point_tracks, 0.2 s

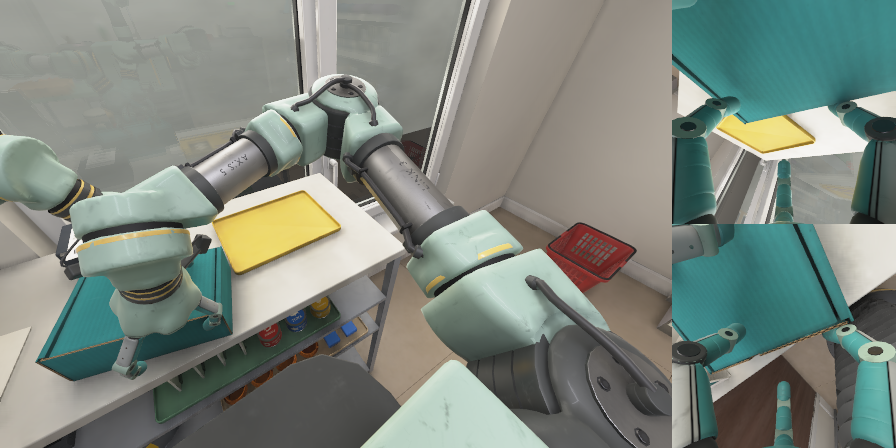R -259 160 395, -34 64 69, 67 68 -30, 96, tips 0 -56 147, 48 28 147, -49 28 147. L -324 44 507, 33 47 82, -88 47 9, 107, tips 0 62 147, 53 -31 147, -53 -31 147. Base. Camera 1287, 0 -76 -65
0: (155.6, 291.6, 0.312)
1: (150.1, 298.2, 0.413)
2: (185.5, 358.2, 0.378)
3: (0.000, -0.056, 0.147)
4: (0.048, 0.028, 0.147)
5: (-0.049, 0.028, 0.147)
10: (107.2, 215.1, 0.409)
11: (145.1, 260.0, 0.512)
12: (198.1, 230.3, 0.501)
13: (0.000, 0.062, 0.147)
14: (0.053, -0.031, 0.147)
15: (-0.053, -0.031, 0.147)
base: (0.000, 0.000, 0.000)

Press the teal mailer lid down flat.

0: (166.3, 279.6, 0.326)
1: (152.5, 293.4, 0.420)
2: (195.4, 346.2, 0.391)
5: (-0.050, 0.028, 0.146)
10: (101.4, 215.1, 0.410)
11: (138.6, 260.8, 0.511)
12: (192.4, 226.6, 0.510)
14: (0.054, -0.031, 0.147)
15: (-0.054, -0.031, 0.147)
